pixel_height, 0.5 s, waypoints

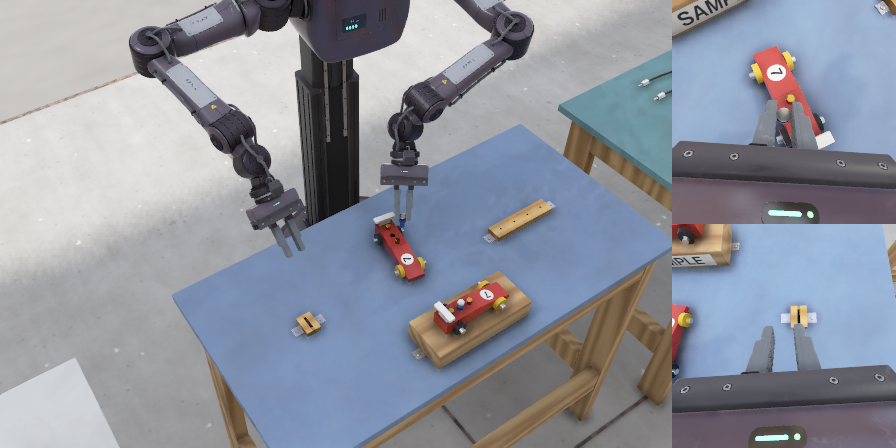R -123 1221 1070, 40 75 -53, -80 0 -60, 21. L 125 1294 1235, -4 79 -61, -100 0 6, 15. Base. Camera 1396, -2 73 68, 100 3 0

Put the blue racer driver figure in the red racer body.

R293248175 L391222085500504500495 B500500500
